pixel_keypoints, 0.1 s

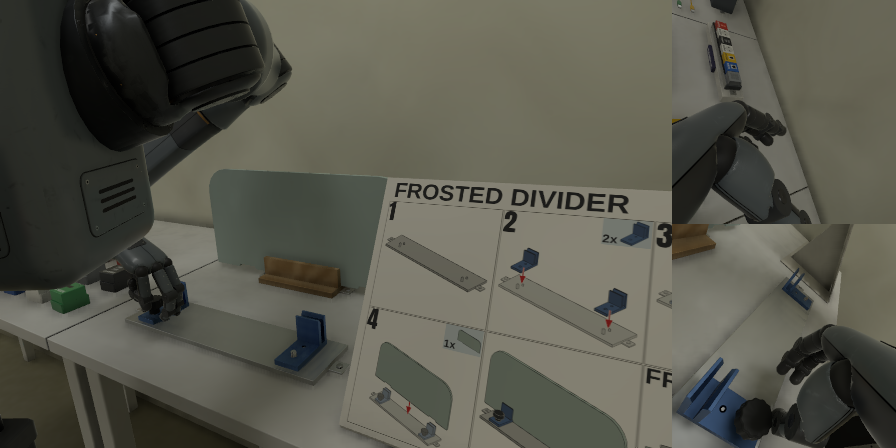R -303 136 724, 4 96 27, 87 10 -49, 38, tips 12 28 121, 27 82 125, 6 82 124, -13 41 66. L -446 -234 846, 79 18 58, 61 -23 -76, 96, tips 17 13 122, 29 -106 123, 6 -107 125, -18 -107 121. Base. Camera 363, -5 -96 -28

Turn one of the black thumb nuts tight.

R315515528311607534342620521t498477501i500500500m500500500r500500500 L202288504281302504269340503 B500500501
